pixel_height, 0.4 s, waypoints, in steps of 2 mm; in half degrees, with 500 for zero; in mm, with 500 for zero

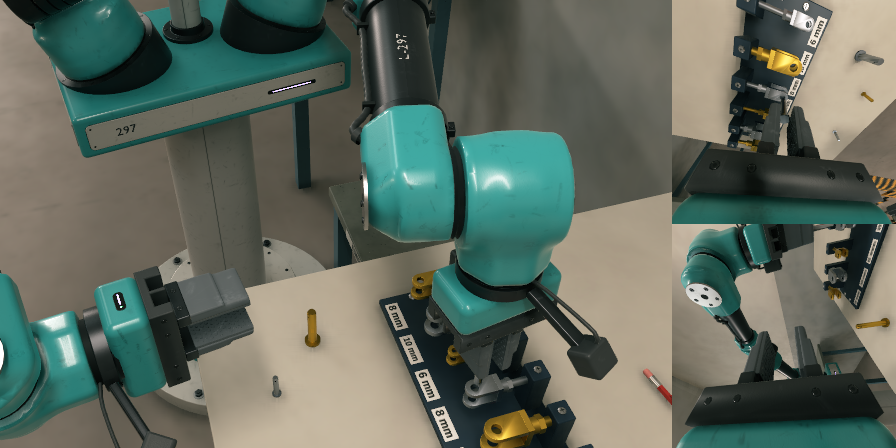R -89 488 388, 91 0 41, 0 100 -1, 28. L 136 546 381, 3 100 -6, -91 1 -42, 13. Camera 1497, 0 71 71, 100 0 0

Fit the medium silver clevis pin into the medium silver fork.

R231304505500500500500 L483350473500500500496
